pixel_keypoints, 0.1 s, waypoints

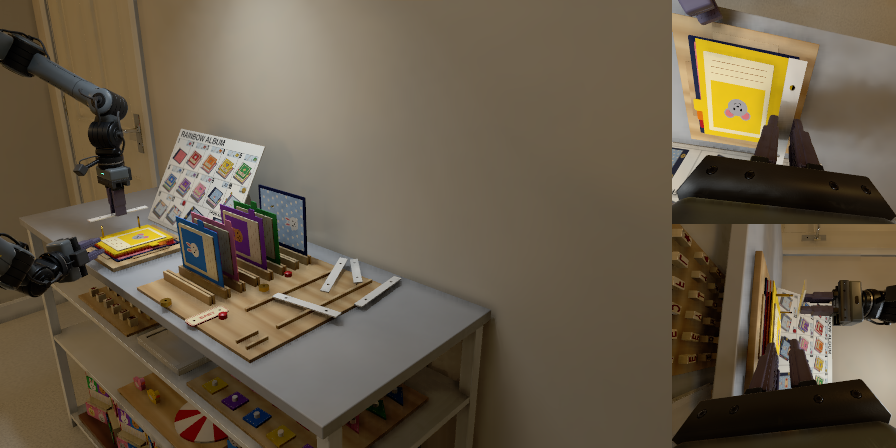R -599 57 1346, 26 -28 93, -19 -95 -23, 19. L -599 -39 1490, 2 94 33, -71 -22 67, 19. Base. Camera 555, -1 -94 -34

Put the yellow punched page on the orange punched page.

R225557499261540499258524500 L277421499282482499287486503 B500500500
